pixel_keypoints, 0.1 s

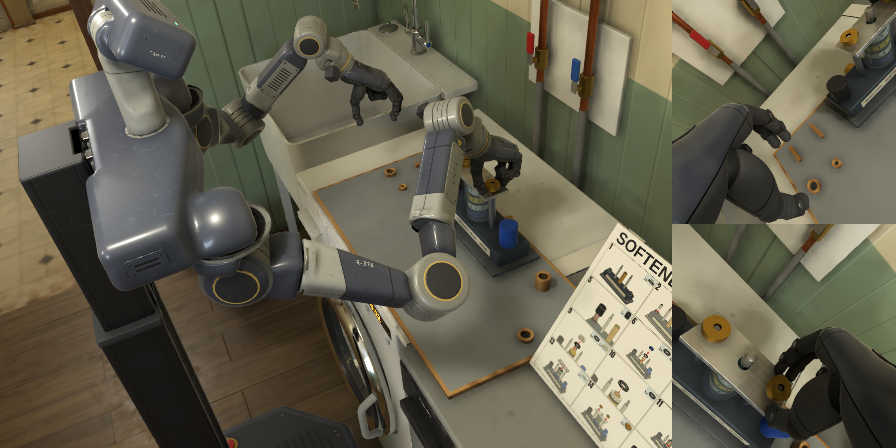R 308 -80 1299, 15 76 64, 82 -45 35, 34, tips 14 22 124, 23 71 126, 6 71 125, -10 41 66, -22 39 60. L 91 -239 1472, 15 75 64, -98 19 0, 60, tips 15 -9 124, 24 -84 125, 7 -85 126, -10 -40 66, -21 -40 59. Base. Camera 1839, -15 -75 -64

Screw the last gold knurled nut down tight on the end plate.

R655361499649448497660429502t501505501i500495500m500496501r500500500l500500500 L533267500521344500559334500t500500500i500500500m500501500r500500500l499500500 B500500500
